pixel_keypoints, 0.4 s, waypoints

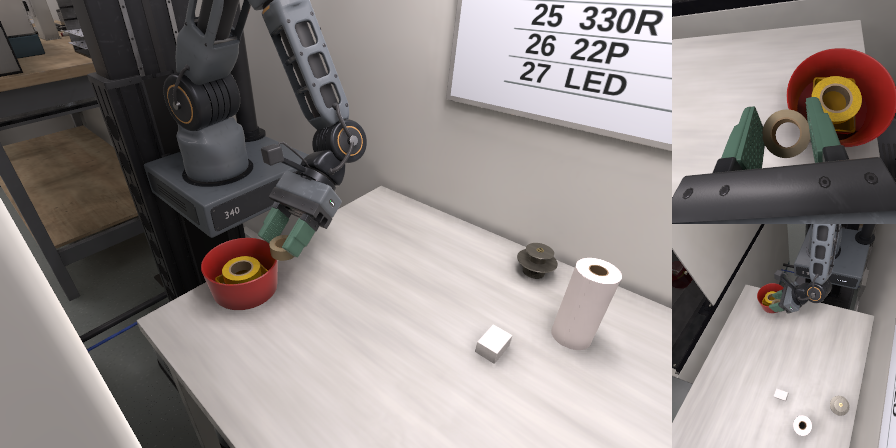R -86 25 646, -48 85 -20, -79 -32 52, 42. Camera 483, -3 -83 -56

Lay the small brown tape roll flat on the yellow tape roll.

R448433488410533502392509508
